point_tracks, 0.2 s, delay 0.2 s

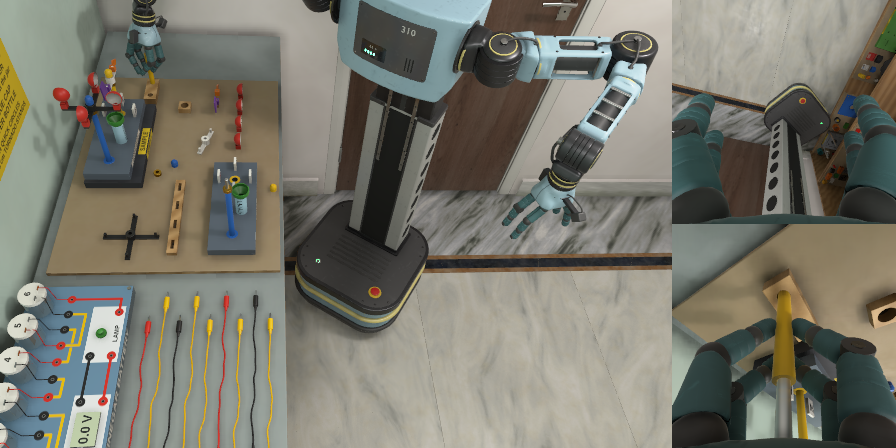R -545 -445 1603, -19 75 63, 90 39 -19, 9, tips 19 -12 131, 19 13 131, -19 5 130, -19 -6 130. L 447 -6 1249, -9 61 79, -94 21 -26, 112, tips 19 66 131, 19 -66 131, -19 -66 131, -19 66 131. Base. Camera 1139, 8 -61 -79
0: (143.1, 26.6, 1.527)
1: (140.1, 65.7, 1.606)
2: (148.4, 69.1, 1.600)
3: (0.019, -0.012, 0.131)
4: (0.019, 0.013, 0.131)
5: (-0.019, 0.005, 0.130)
6: (-0.019, -0.006, 0.130)
10: (557.4, 184.7, 1.154)
11: (510.3, 226.5, 1.231)
12: (560.5, 214.3, 1.266)
13: (0.019, 0.066, 0.131)
14: (0.019, -0.066, 0.131)
15: (-0.019, -0.066, 0.131)
16: (-0.019, 0.066, 0.131)
base: (0.000, 0.000, 0.000)

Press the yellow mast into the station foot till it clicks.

0: (146.8, 19.7, 1.478)
1: (144.8, 61.0, 1.556)
2: (150.8, 63.4, 1.552)
3: (0.019, -0.003, 0.128)
4: (0.019, -0.001, 0.125)
5: (-0.019, -0.005, 0.124)
6: (-0.019, 0.004, 0.124)
10: (557.6, 184.8, 1.154)
11: (510.5, 226.5, 1.231)
12: (560.6, 214.2, 1.266)
